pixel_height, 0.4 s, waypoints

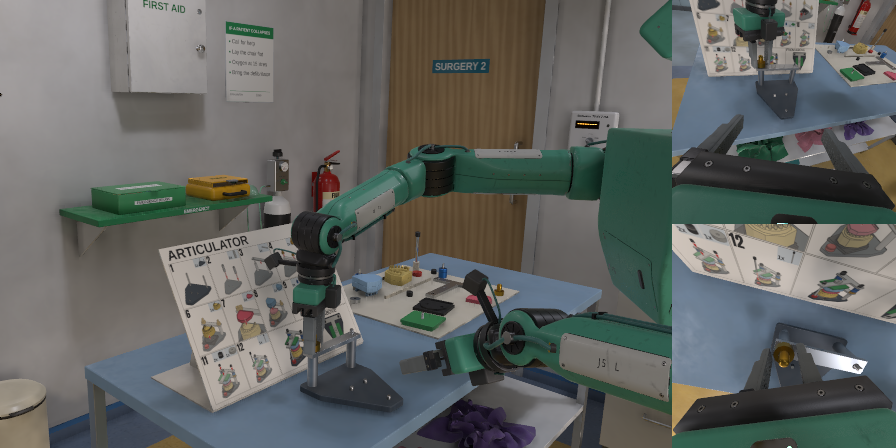R -30 443 1035, -1 100 1, 29 -1 96, 35. L 168 385 849, -42 50 76, 88 1 48, 110. Base. Camera 540, 1 21 98, 100 -3 0

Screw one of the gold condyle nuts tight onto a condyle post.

R312342098501425499500 L439358156 B500500500
